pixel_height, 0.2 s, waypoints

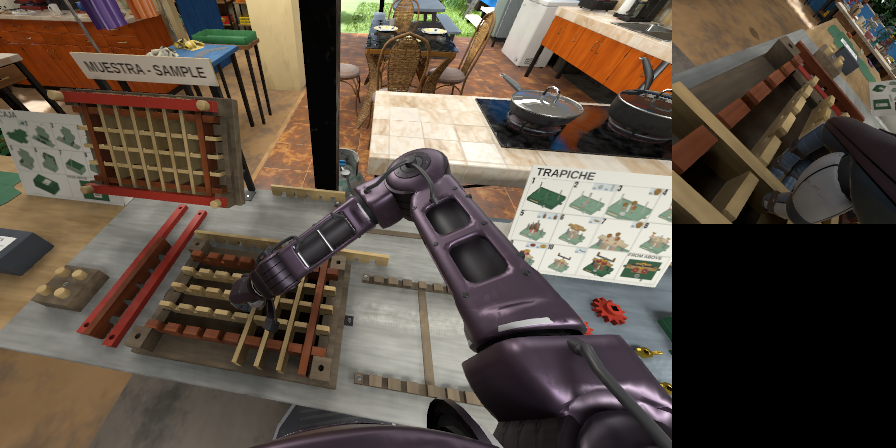R -187 533 204, 3 100 6, -99 2 11, 6, tips 12 30 105, 20 48 105, 5 48 105, -9 36 47, -18 35 43. Base. Camera 604, 0 76 65, 100 0 0

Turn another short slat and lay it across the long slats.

R254305070500500500494t500500499i500499500m500499500r500499500l500499500 B500500500
